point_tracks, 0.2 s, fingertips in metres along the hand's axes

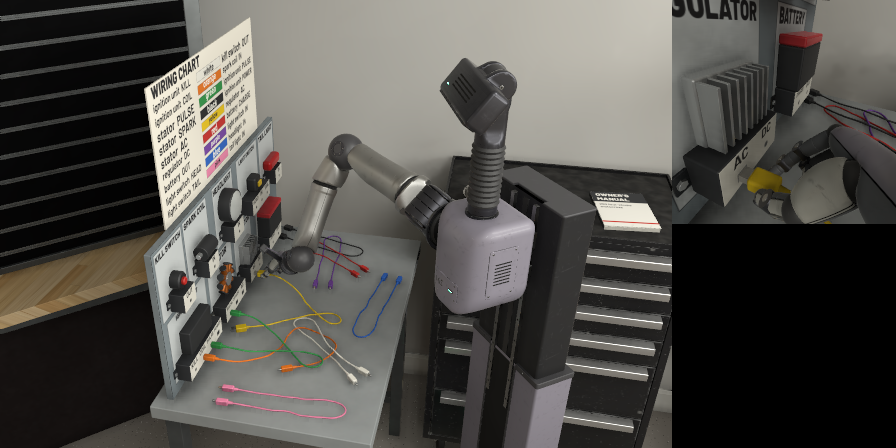R -194 135 1941, -65 58 49, 21 -48 85, 7, tips 16 24 104, 16 50 105, 5 38 53, -9 36 47. Base. Camera 1122, -1 -87 -49
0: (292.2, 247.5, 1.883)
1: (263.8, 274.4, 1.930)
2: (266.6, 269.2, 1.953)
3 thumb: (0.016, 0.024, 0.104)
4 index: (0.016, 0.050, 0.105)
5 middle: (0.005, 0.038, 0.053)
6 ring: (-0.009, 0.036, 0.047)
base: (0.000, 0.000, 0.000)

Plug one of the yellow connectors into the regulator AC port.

0: (291.5, 247.6, 1.882)
1: (263.5, 273.8, 1.932)
2: (265.6, 269.9, 1.949)
3 thumb: (0.018, 0.048, 0.095)
4 index: (0.018, 0.027, 0.094)
